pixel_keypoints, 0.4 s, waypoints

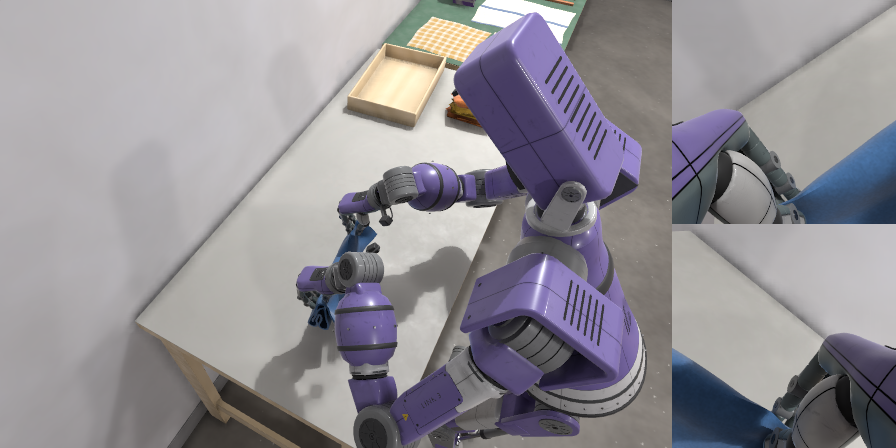R 42 14 1215, 0 62 78, -92 -31 25, 4, tips 15 31 124, 22 50 125, 4 50 127, -13 48 122. L -41 168 1094, 1 63 78, 92 31 -25, 4, tips 16 -29 125, 22 -49 125, 4 -48 125, -12 -48 122. Base. Camera 1091, 0 -63 -78

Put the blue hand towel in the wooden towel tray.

R506444486509494488503491486t506547475i495471484m502484491r500499499 L468546484474593486468589485t506451474i496528484m501514492r500501500 B500500500
